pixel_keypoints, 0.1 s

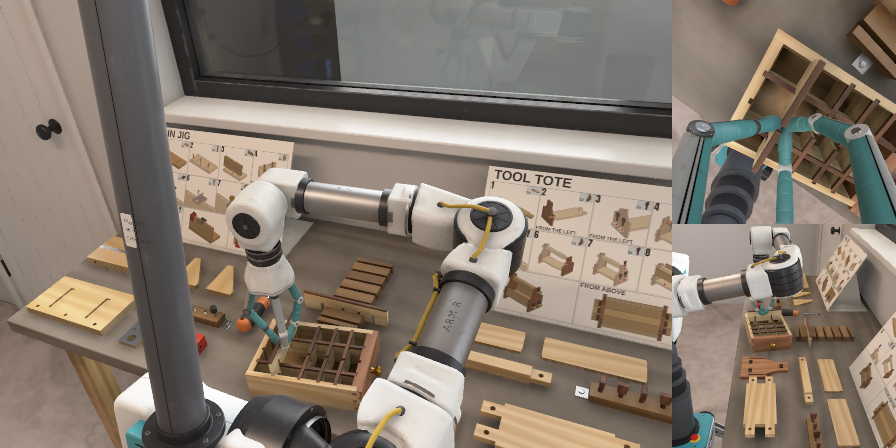R -100 220 1040, 9 82 57, 97 7 -25, 1, tips 0 -9 199, 4 4 199, -5 4 199. Base. Camera 831, -9 -83 -55

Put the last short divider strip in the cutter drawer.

R437604501443673501451675502t500508497i491494496m508494496
